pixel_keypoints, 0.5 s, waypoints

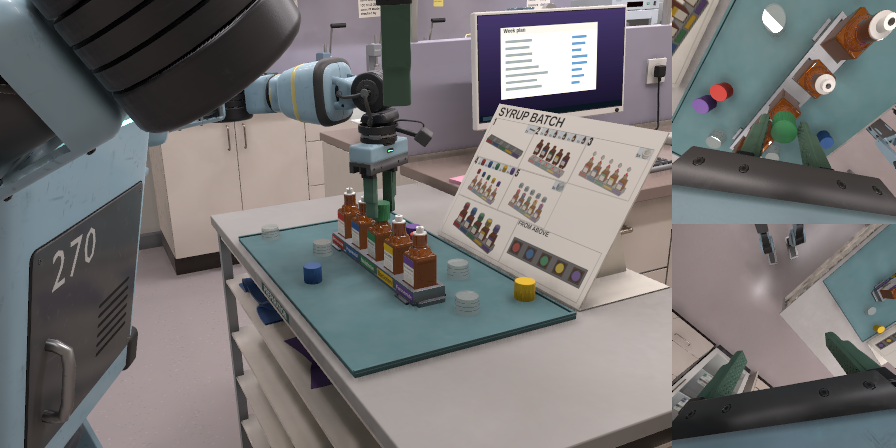R 52 -121 543, 5 95 31, 9 -31 95, 110. L 80 -29 1147, 5 95 31, -65 27 -71, 40. Base. Camera 457, -5 -95 -31

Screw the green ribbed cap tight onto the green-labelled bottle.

R556101500 L541376501548481494539468506 B500500500
